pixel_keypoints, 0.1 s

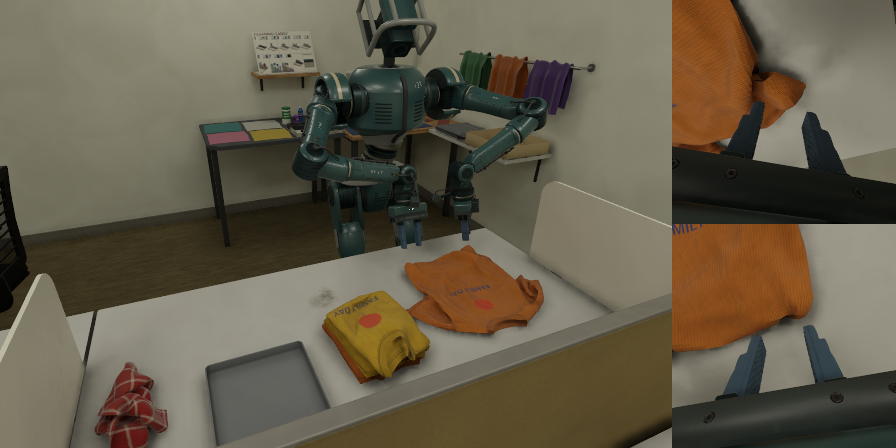R 230 59 1242, 13 99 11, -93 16 -32, 40. L 422 31 1310, 19 92 34, 37 -39 84, 40. Base. Camera 706, 0 -89 -46

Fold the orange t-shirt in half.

R569470500 L627462497628507501629520500 B500500500
